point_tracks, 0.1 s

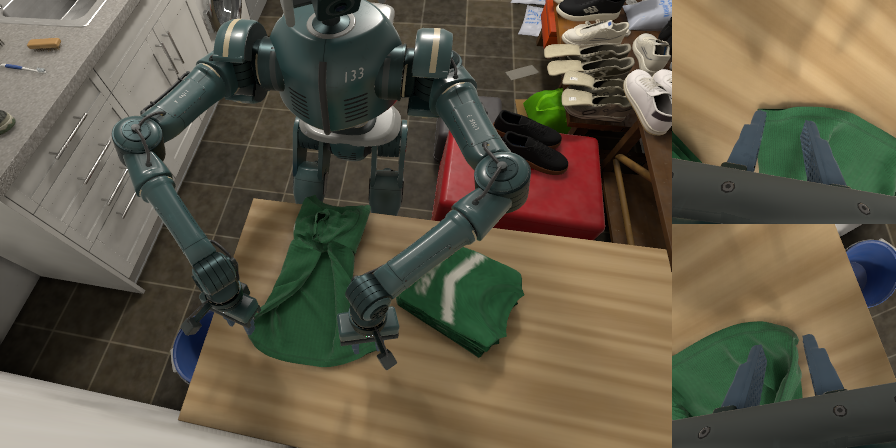R -209 221 859, 4 64 77, -90 -32 31, 38. L 65 255 815, 5 64 77, -99 13 -3, 36. Base. Camera 1738, -8 -48 -87
0: (226.0, 296.6, 0.766)
1: (250.9, 328.7, 0.850)
2: (229.4, 318.3, 0.868)
10: (366.8, 319.4, 0.723)
11: (353.0, 346.9, 0.814)
12: (379.4, 343.2, 0.816)
base: (0.000, 0.000, 0.000)

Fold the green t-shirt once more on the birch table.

0: (228.6, 296.6, 0.781)
1: (253.6, 325.9, 0.868)
2: (233.8, 313.8, 0.887)
10: (369.5, 321.1, 0.736)
11: (356.0, 345.7, 0.831)
12: (381.2, 339.3, 0.836)
